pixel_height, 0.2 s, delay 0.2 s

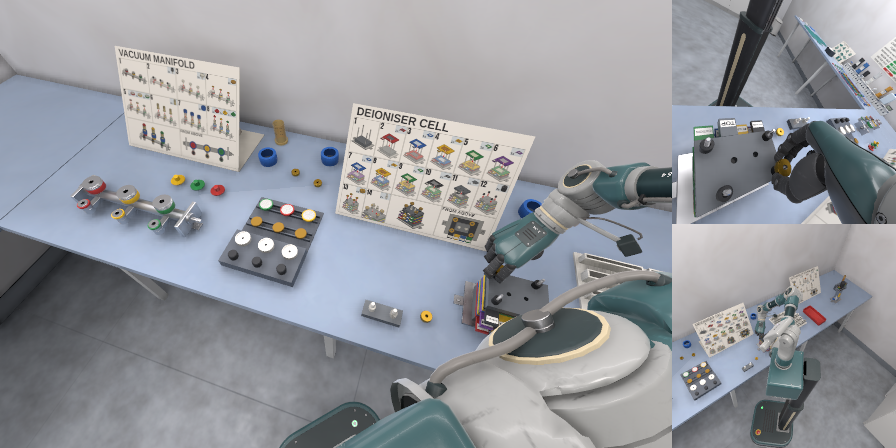R 344 587 284, 1 100 0, -89 1 -46, 16, tips 14 29 124, 24 57 125, 6 61 126, -10 40 63, -21 39 57. Base. Head -27 55. Camera 717, 0 82 57, 100 0 0

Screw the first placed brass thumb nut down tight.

R500270131502608500485t503518494i498492497m499487494r500500495l500501496 B500500500
